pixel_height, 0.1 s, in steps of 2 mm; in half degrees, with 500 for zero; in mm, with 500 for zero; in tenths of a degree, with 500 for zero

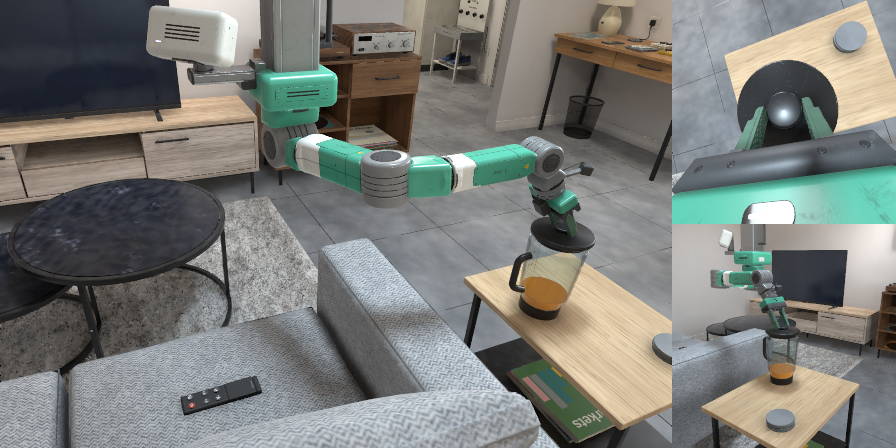R 570 587 1042, 52 84 16, 31 -1 -95, 50. Base. Camera 1363, 2 50 86, 100 -4 0

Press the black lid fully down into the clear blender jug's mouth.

R563225387500500500490 B500500500
